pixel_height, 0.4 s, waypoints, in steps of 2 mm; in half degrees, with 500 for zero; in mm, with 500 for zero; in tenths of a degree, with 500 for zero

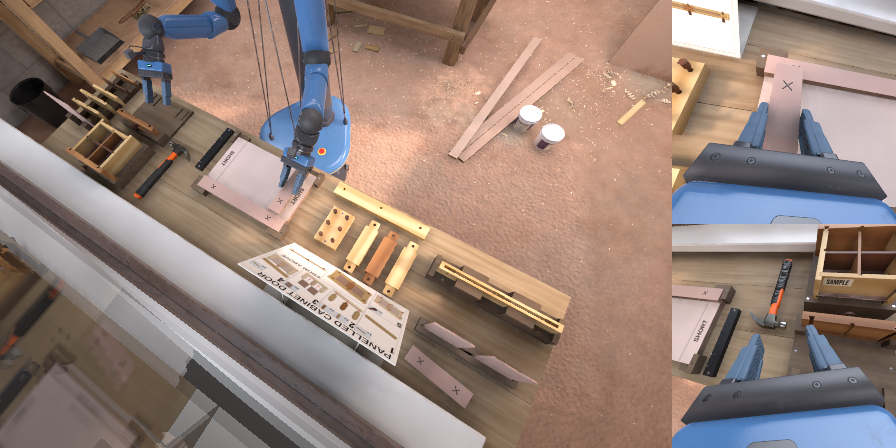R -695 814 790, -15 65 -75, -98 1 20, 60. L -220 892 468, -40 64 -65, -85 0 53, 44. Base. Camera 1739, -7 93 35, 100 7 0

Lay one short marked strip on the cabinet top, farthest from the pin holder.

R157099463 L292188420500500500491 B500500500
